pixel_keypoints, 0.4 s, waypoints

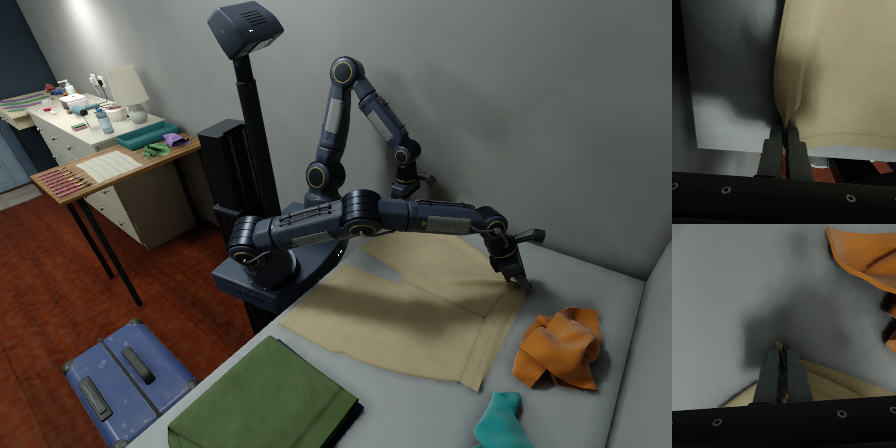R 499 158 962, 58 72 38, -21 58 -78, 5. L 243 -45 1279, 8 81 58, -65 48 -59, 4. Base. Camera 1600, -8 -81 -58

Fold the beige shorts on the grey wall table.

R667531474686572478689587471 L566420468564468472565466468 B500500500
